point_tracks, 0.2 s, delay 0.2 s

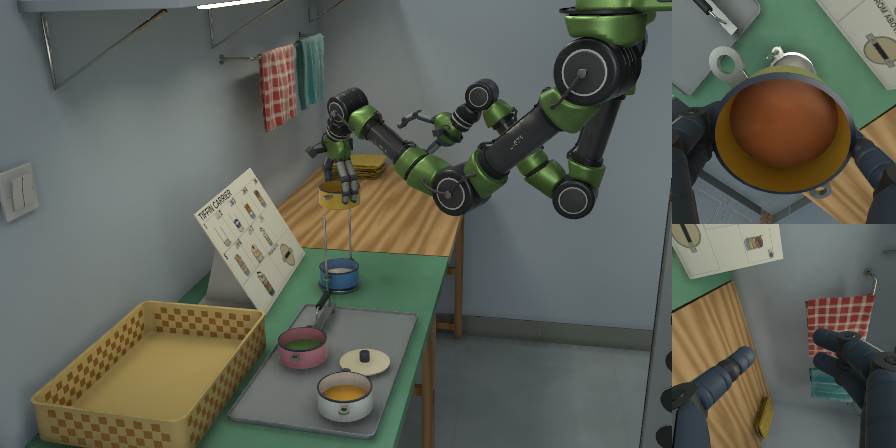R 192 -237 1928, -87 11 48, -24 -94 -23, 49, tips 0 -34 145, 12 33 146, -12 33 146. L 7 -82 1795, 5 94 33, -44 -27 85, 95, tips 0 56 146, 12 -56 147, -12 -56 147. Base. Camera 787, -4 -94 -33
0: (448.2, 127.8, 1.871)
1: (409.0, 147.8, 1.936)
2: (403.4, 122.9, 1.920)
3: (0.000, -0.034, 0.145)
4: (0.012, 0.033, 0.146)
5: (-0.012, 0.033, 0.146)
10: (335.6, 143.7, 1.756)
11: (327.9, 185.3, 1.844)
12: (348.3, 196.0, 1.745)
13: (0.000, 0.056, 0.146)
14: (0.012, -0.056, 0.147)
15: (-0.012, -0.056, 0.147)
base: (0.000, 0.000, 0.000)

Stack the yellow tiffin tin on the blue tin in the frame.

0: (448.5, 127.7, 1.870)
1: (409.2, 147.8, 1.936)
2: (403.5, 122.6, 1.920)
4: (0.012, 0.034, 0.147)
5: (-0.012, 0.034, 0.147)
10: (333.5, 142.7, 1.769)
11: (327.2, 184.4, 1.852)
12: (344.3, 193.9, 1.766)
13: (0.000, 0.033, 0.146)
14: (0.012, -0.036, 0.147)
15: (-0.012, -0.035, 0.148)
